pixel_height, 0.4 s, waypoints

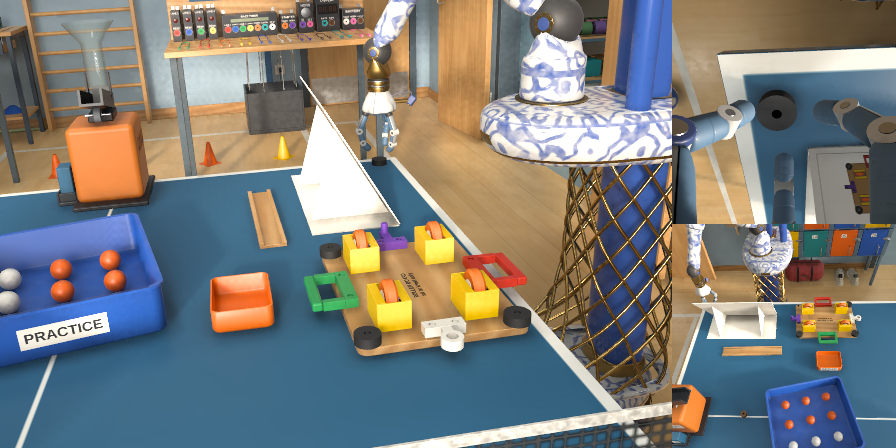R 98 509 1834, 1 100 -1, -38 0 -92, 54, tips 0 -35 147, 30 18 147, -30 17 147. Base. Camera 566, -2 37 93, 100 5 0

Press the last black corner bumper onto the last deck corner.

R379148043502501501501t500500500i500500500m500500500 B500500500
